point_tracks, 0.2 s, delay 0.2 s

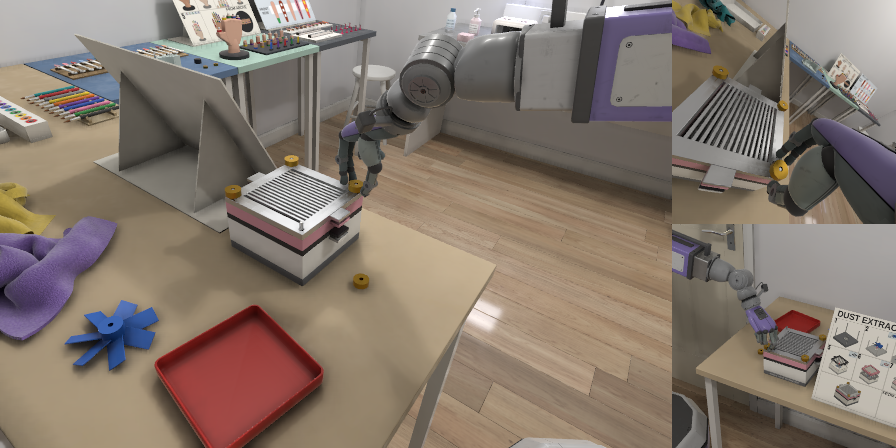R 34 -69 679, -4 82 57, -56 -49 67, 31, tips 15 24 122, 24 71 123, 6 70 123, -9 31 78, -18 33 69. Base. Camera 1216, 5 -81 -58
0: (361.3, 109.8, 0.611)
1: (365.0, 188.0, 0.661)
2: (346.6, 174.8, 0.696)
3: (0.015, 0.024, 0.122)
4: (0.024, 0.071, 0.123)
5: (0.006, 0.070, 0.123)
6: (-0.009, 0.031, 0.078)
7: (-0.018, 0.033, 0.069)
base: (0.000, 0.000, 0.000)

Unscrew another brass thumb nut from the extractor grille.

0: (361.1, 109.8, 0.609)
1: (351.4, 188.3, 0.659)
2: (359.1, 173.6, 0.699)
7: (-0.018, 0.033, 0.070)
